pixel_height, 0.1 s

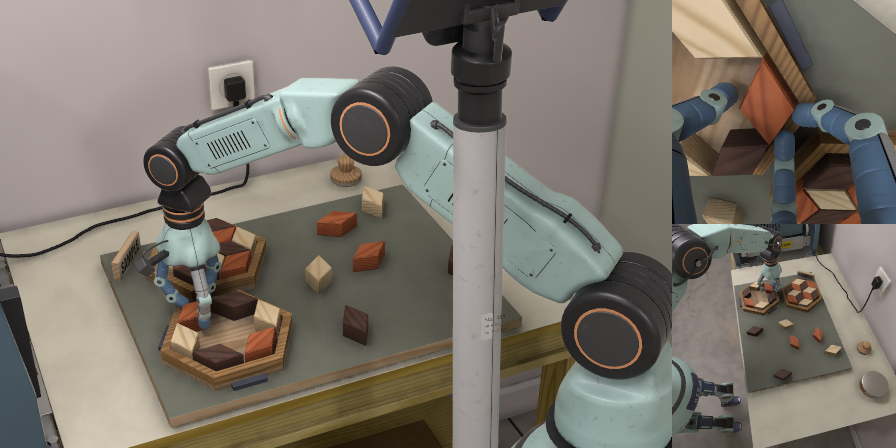R -228 1050 1364, 2 100 -2, -39 3 92, 38, tips 0 -49 148, 14 8 145, -14 9 145. Base. Camera 1111, -1 55 83, 100 1 0

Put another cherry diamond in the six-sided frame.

R193301060500500500505t500496500i501500501m498501500 B500500500
